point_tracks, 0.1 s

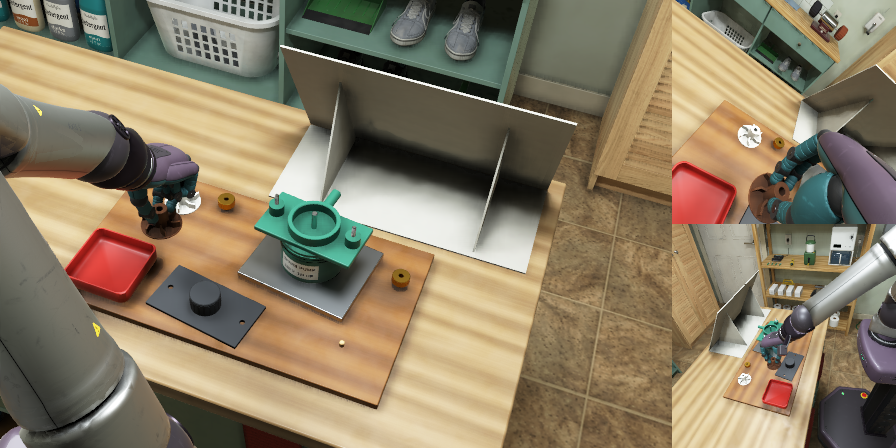R -237 -22 1111, -6 68 73, 42 -65 63, 12, tips 15 32 125, 24 58 126, 6 60 125, -10 42 56, -22 41 51. Base. Camera 1836, 6 -68 -73
0: (148.1, 139.7, 1.022)
1: (150.8, 214.7, 1.100)
2: (164.2, 199.4, 1.121)
3: (0.015, 0.032, 0.125)
4: (0.024, 0.058, 0.126)
5: (0.006, 0.060, 0.125)
6: (-0.010, 0.042, 0.056)
7: (-0.022, 0.041, 0.051)
base: (0.000, 0.000, 0.000)

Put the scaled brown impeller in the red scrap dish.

0: (99.7, 163.1, 1.045)
1: (108.4, 232.1, 1.126)
2: (116.9, 222.4, 1.139)
3: (0.017, 0.050, 0.119)
4: (0.022, 0.048, 0.122)
5: (0.005, 0.052, 0.121)
6: (-0.010, 0.041, 0.056)
7: (-0.021, 0.041, 0.051)
